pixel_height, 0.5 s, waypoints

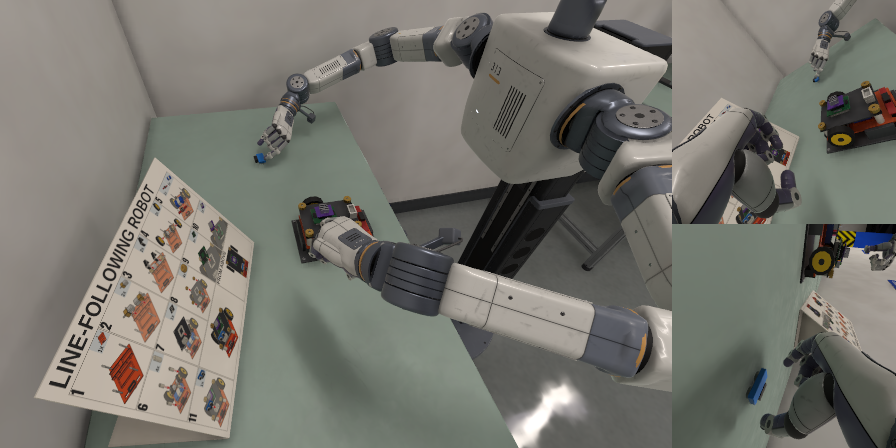R -200 615 880, -76 58 -31, 38 0 -93, 44, tips 15 6 124, 15 87 125, 6 44 74, -10 40 66, -21 39 60. L 20 469 356, -21 94 27, 56 34 -75, 16, tips 17 -25 106, 17 -69 107, 6 -43 74, -10 -40 66, -21 -40 59. Base. Camera 657, 3 73 68, 100 -4 0

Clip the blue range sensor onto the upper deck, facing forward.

R264154018500498500491t500507500i500493500m500501500r500500499l500499500 L336256188500500500501t500501500i500500500m500500500r500500500l500500500 B500500500
